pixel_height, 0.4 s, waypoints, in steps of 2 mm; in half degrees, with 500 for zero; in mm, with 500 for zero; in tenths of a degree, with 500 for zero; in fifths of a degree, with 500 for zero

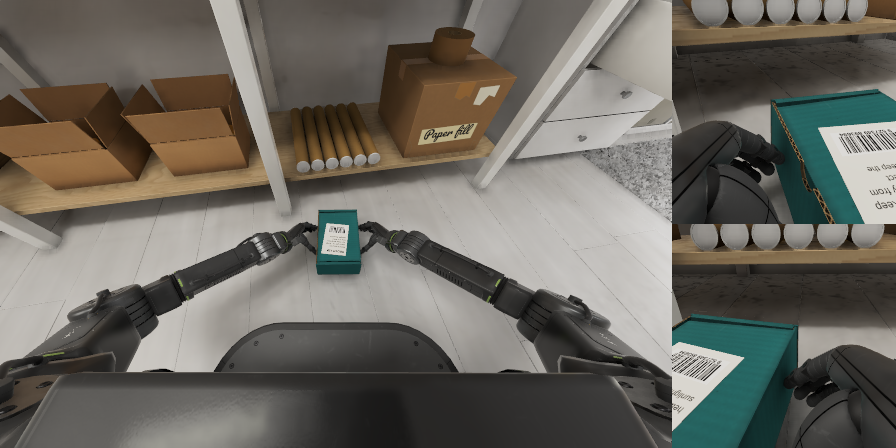R 84 640 393, -66 75 3, 4 0 100, 81, tips 11 -7 104, 17 87 105, 3 86 105, -10 86 102, -23 83 88. L -70 641 392, 66 75 4, 6 0 -100, 81, tips 11 7 104, 17 -86 105, 3 -86 105, -11 -86 102, -23 -85 87. Base. Head 0 54. Camera 715, 0 81 58, 100 0 0

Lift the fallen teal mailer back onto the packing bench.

R360235049500500501498t509501500i504497501m500500500r500500500l500502499 L315235048500500499497t509498501i503503501m500500500r500500500l500501501 B500500500
